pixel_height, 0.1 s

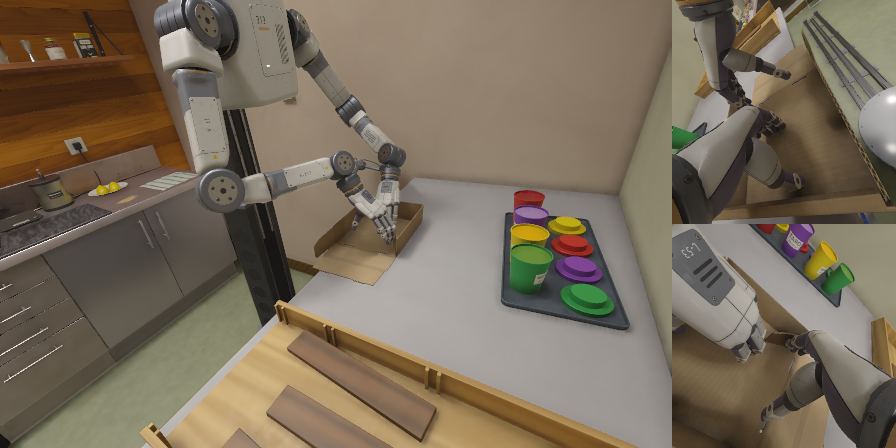R 50 464 783, -12 99 6, 87 14 -47, 96, tips 15 -13 123, 21 105 124, 4 106 126, -13 107 121, -28 104 102. L 97 496 886, 0 100 -1, 35 1 94, 82, tips 16 3 124, 20 -94 126, 4 -95 125, -13 -94 121, -27 -94 107. Base. Camera 512, -6 48 88, 99 13 0

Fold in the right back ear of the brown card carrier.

R372231047501500500500t500500501i500503499m500500500r500500500l500500500 L383226000503500500485t499481501i500507500m500506500l500499500 B500500500
